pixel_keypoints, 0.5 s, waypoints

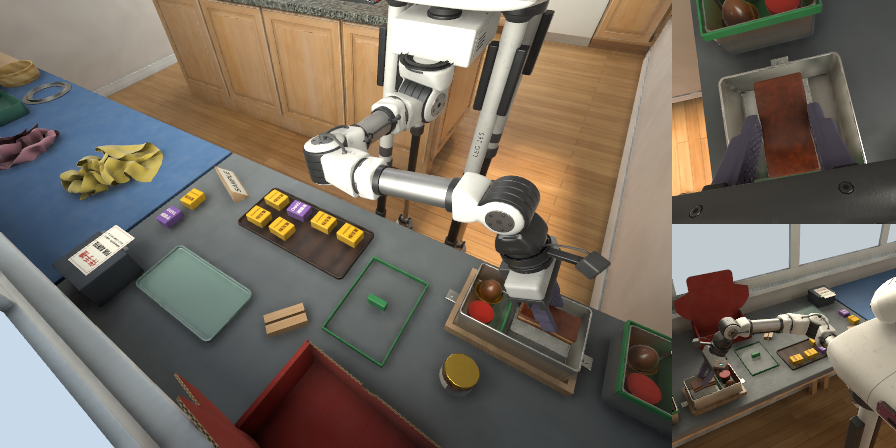R 354 145 542, 52 76 38, -56 65 -52, 41. Base. Camera 1470, -7 -65 -75

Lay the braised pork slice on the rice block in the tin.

R687567536712623529705662536 B500500500
